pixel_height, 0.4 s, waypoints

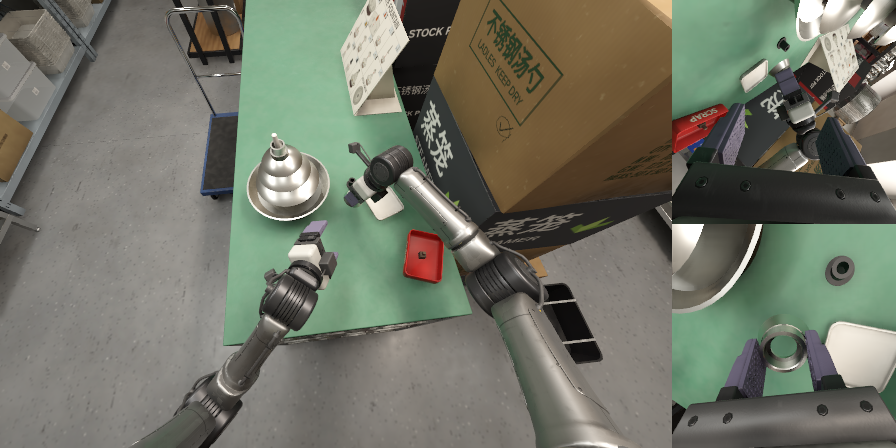R 61 618 388, -37 92 13, 68 17 71, 44. L -27 533 211, 29 48 83, -27 -79 55, 76. Base. Camera 715, 0 90 43, 100 0 0

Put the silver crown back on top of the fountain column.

R357202120501487550490 L323241182500500500500 B500500500
